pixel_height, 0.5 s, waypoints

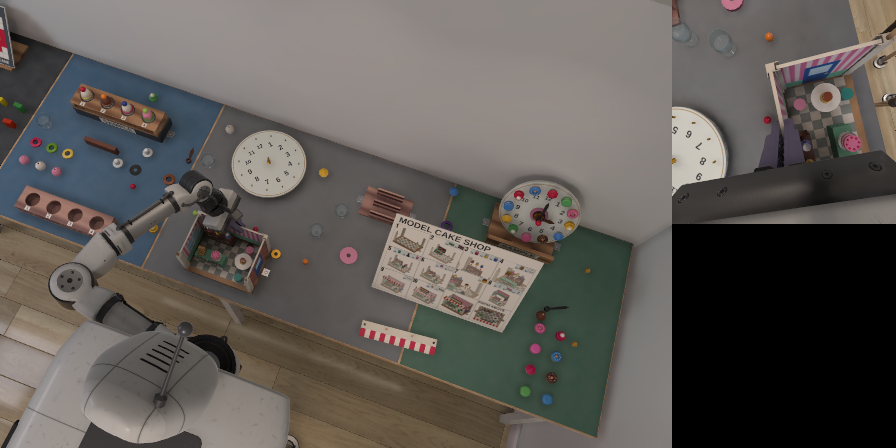R -217 1523 561, 38 91 -14, -35 0 -94, 3. Base. Camera 1643, 3 94 35, 100 -3 0

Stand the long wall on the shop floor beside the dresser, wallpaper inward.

R239228109500500500497
